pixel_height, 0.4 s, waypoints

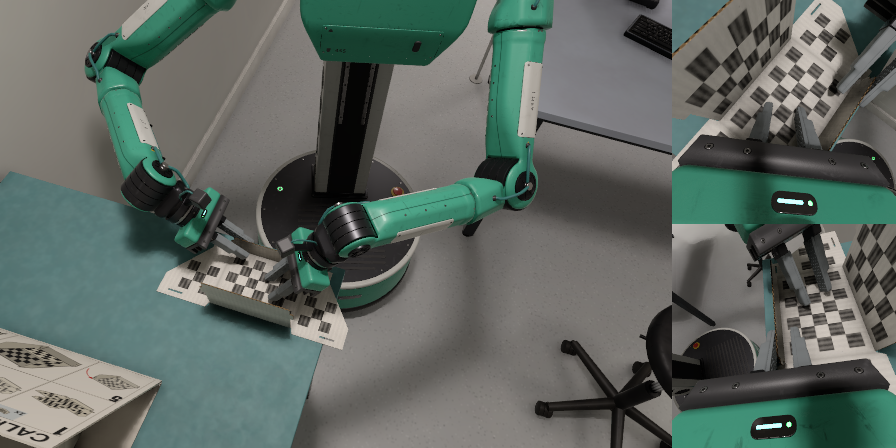R -102 849 479, 76 61 -21, -26 1 -96, 18. L -41 862 407, -60 79 -14, -22 0 98, 30. Camera 879, 7 84 54, 100 -9 0

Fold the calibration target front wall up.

R244245025500500500499 L273286009501500499501
